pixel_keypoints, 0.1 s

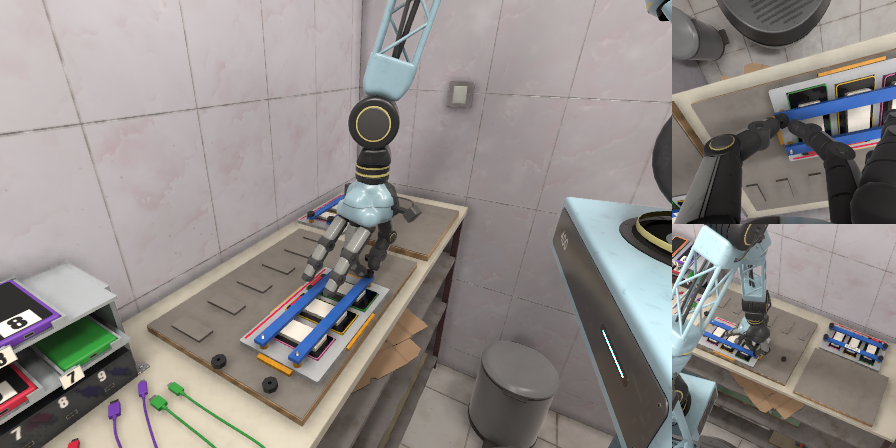R 64 79 686, 0 90 43, -75 28 -60, 10, tips 0 -18 176, 30 125 157, 0 16 178, -30 125 157. Camera 447, 1 -90 -43

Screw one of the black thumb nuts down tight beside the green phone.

R534476499533553500530563497t500500500i500500500m500501500r500501500
